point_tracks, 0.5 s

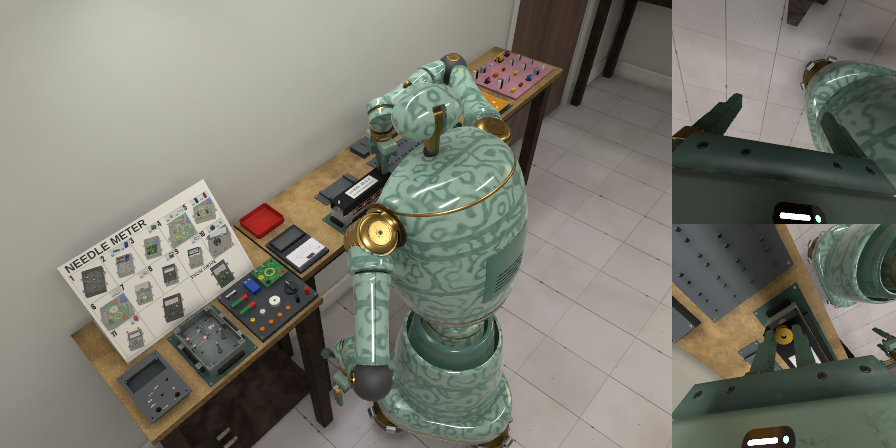R 148 -181 1683, 9 69 72, 42 62 -66, 24. L 53 494 1593, 7 70 71, 69 -55 47, 110. Base. Camera 1983, -7 -70 -71
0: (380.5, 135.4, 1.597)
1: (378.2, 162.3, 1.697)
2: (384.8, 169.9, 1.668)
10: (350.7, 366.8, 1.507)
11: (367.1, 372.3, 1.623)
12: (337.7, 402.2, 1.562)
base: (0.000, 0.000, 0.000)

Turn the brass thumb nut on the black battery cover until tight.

0: (380.5, 135.5, 1.597)
1: (383.1, 164.5, 1.688)
2: (379.1, 167.8, 1.678)
10: (350.6, 366.9, 1.507)
11: (367.0, 372.4, 1.623)
12: (337.7, 402.3, 1.562)
